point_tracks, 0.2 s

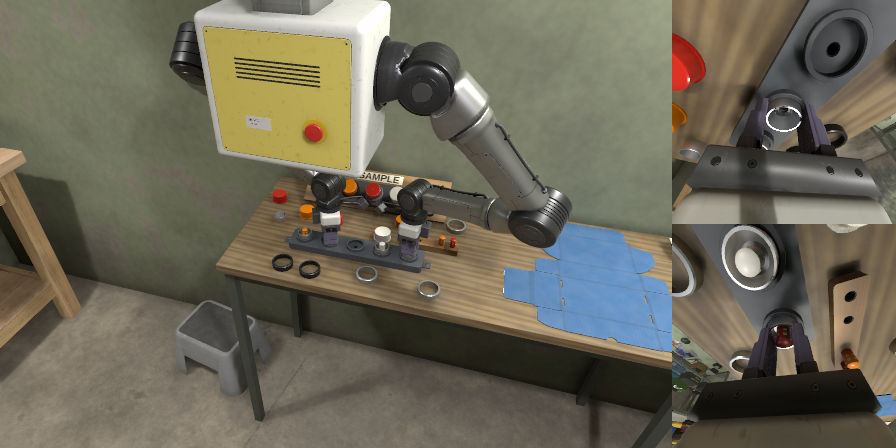R 207 65 1321, 1 79 61, 41 -56 72, 23. L -17 33 1383, 1 80 61, 10 60 -79, 39. Base. Camera 914, -1 -79 -61
0: (413.0, 211.8, 1.247)
1: (406.8, 251.0, 1.306)
2: (411.3, 241.8, 1.336)
10: (328.0, 200.6, 1.310)
11: (330.0, 240.8, 1.359)
12: (328.1, 228.3, 1.406)
base: (0.000, 0.000, 0.000)

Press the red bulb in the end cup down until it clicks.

0: (413.6, 208.0, 1.242)
1: (407.4, 247.5, 1.300)
2: (411.9, 238.4, 1.331)
10: (328.0, 201.0, 1.310)
11: (329.8, 240.5, 1.362)
12: (328.1, 229.2, 1.404)
